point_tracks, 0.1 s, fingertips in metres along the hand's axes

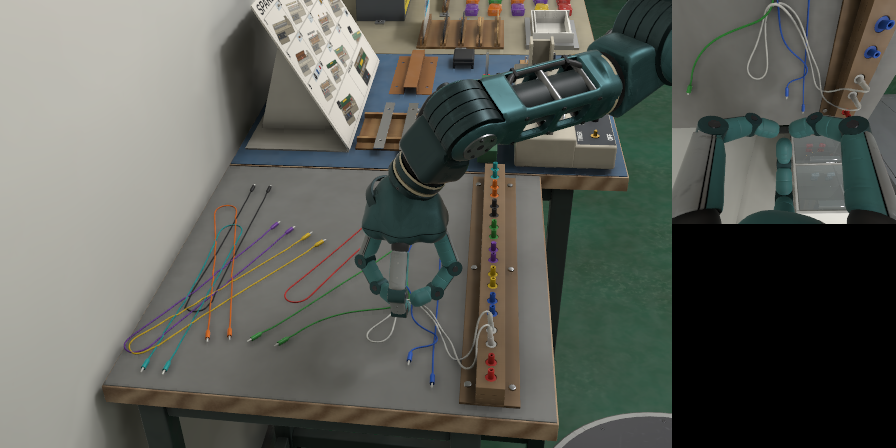R 79 97 943, 1 94 35, 74 23 -64, 14, tips 0 -15 136, 13 8 136, -13 8 136. Base. Camera 677, -6 -84 -54
0: (404.9, 209.0, 0.902)
1: (391.7, 302.8, 0.954)
2: (414.9, 311.3, 0.932)
3 thumb: (0.000, -0.015, 0.136)
4 index: (0.013, 0.008, 0.136)
5 middle: (-0.013, 0.008, 0.136)
base: (0.000, 0.000, 0.000)

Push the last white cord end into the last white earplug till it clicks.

0: (409.6, 207.4, 0.899)
1: (395.4, 301.3, 0.952)
2: (418.9, 310.1, 0.930)
4 index: (0.014, 0.008, 0.136)
5 middle: (-0.014, 0.008, 0.136)
